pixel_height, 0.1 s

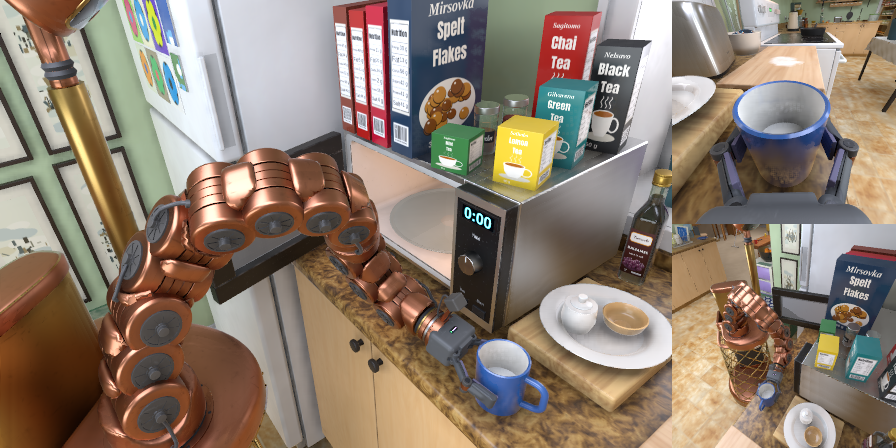R 218 610 485, 67 19 -72, -73 0 -68, 80. Camera 657, -5 52 86, 100 9 0

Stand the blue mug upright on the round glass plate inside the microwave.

R506381047500500500464
